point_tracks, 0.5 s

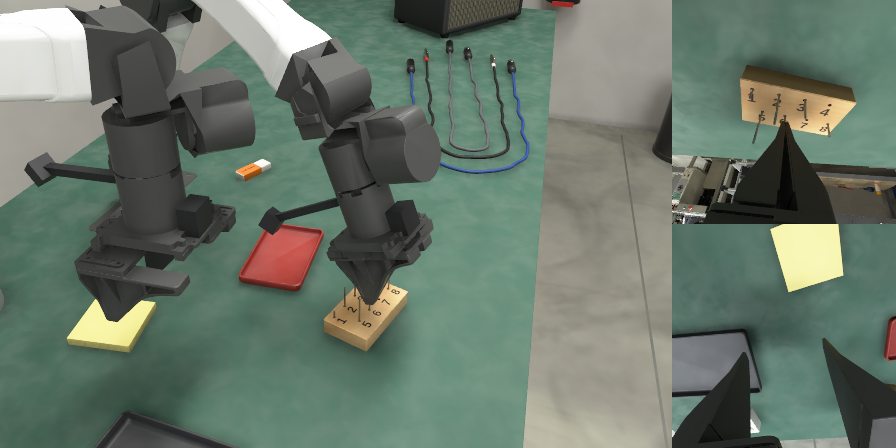R -207 64 623, 0 84 54, 26 -52 81, 75. L 38 84 725, 33 88 34, 54 -47 70, 1. Camera 523, 1 -82 -57
0: (107.4, 182.3, 0.559)
1: (104.9, 316.4, 0.585)
2: (154.9, 259.6, 0.662)
10: (333.5, 203.6, 0.684)
11: (371.5, 289.5, 0.732)
12: (362.7, 299.2, 0.717)

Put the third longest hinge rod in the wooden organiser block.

0: (107.4, 182.3, 0.559)
1: (104.9, 316.3, 0.585)
2: (154.9, 259.6, 0.662)
10: (333.2, 174.8, 0.684)
11: (372.2, 262.6, 0.731)
12: (363.5, 271.4, 0.717)
